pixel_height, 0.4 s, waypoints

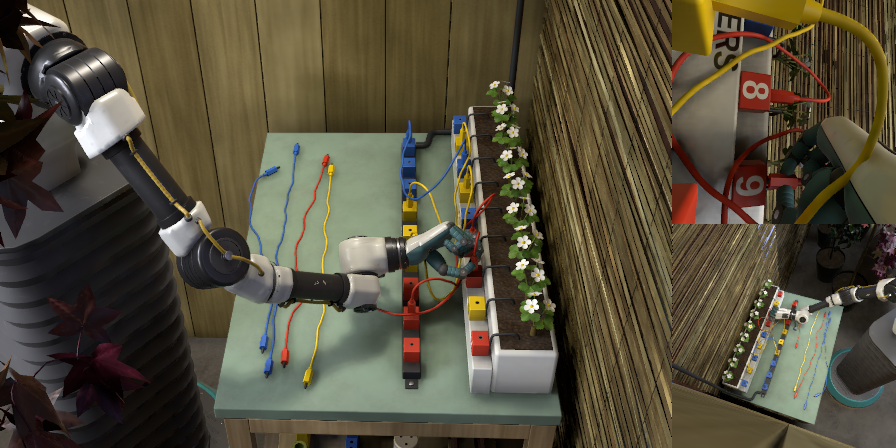R 224 1124 1190, 85 26 -47, 53 -46 71, 1, tips 14 35 106, 19 55 108, 7 45 62, -10 43 55, -22 43 50. Base. Camera 1242, -2 65 76, 100 4 0

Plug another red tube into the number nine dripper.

R478269103495500500499t507523485i504479485m500500500r500500500l500500500 B500500500
